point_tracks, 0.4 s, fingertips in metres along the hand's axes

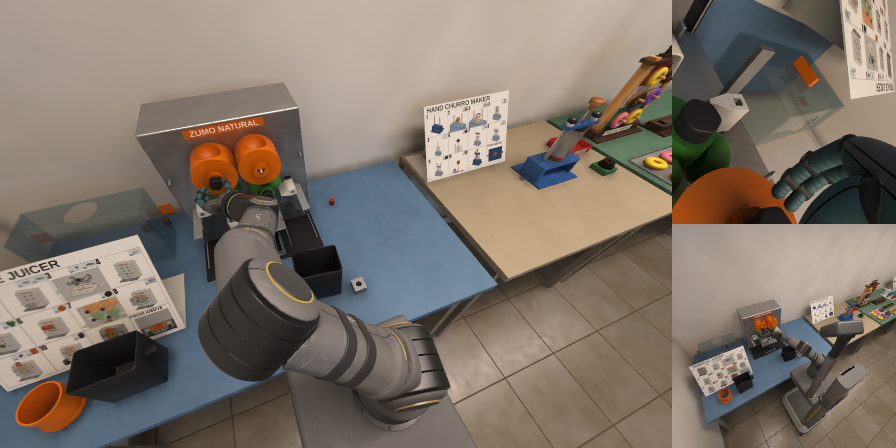R -304 -93 667, -36 -71 60, -87 49 7, 41, tips 13 12 105, 18 66 106, 4 66 105. Base. Camera 785, 0 -64 -77
0: (218.9, 219.7, 0.595)
1: (224.3, 179.9, 0.665)
2: (204.1, 192.1, 0.669)
3 thumb: (0.013, 0.012, 0.105)
4 index: (0.018, 0.066, 0.106)
5 middle: (0.004, 0.066, 0.105)
base: (0.000, 0.000, 0.000)

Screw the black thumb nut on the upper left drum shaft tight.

0: (219.5, 218.8, 0.594)
1: (218.0, 175.6, 0.649)
2: (212.7, 194.2, 0.683)
3 thumb: (0.013, 0.013, 0.105)
